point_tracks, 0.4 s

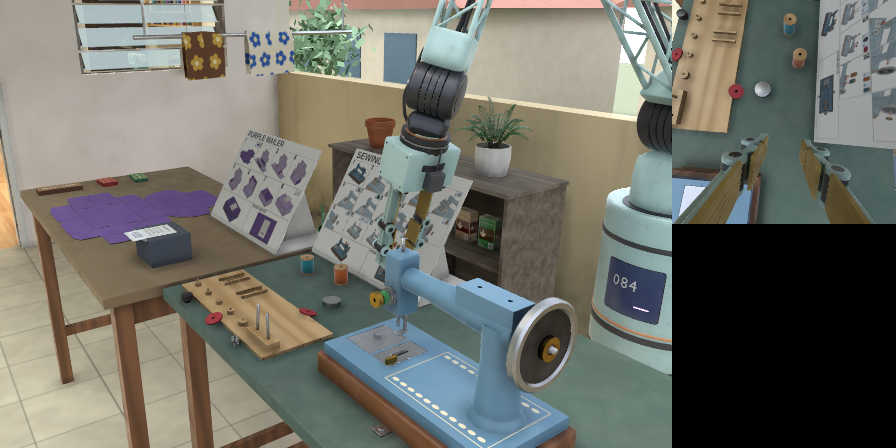R 122 57 1243, -15 85 50, 85 -15 51, 50. Base. Camera 610, -1 -95 -32
0: (408.6, 199.2, 1.183)
1: (381.6, 254.3, 1.225)
2: (409.5, 248.4, 1.261)
base: (0.000, 0.000, 0.000)

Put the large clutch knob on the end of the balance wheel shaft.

0: (363.0, 209.9, 1.252)
1: (343.0, 265.2, 1.285)
2: (370.4, 258.6, 1.322)
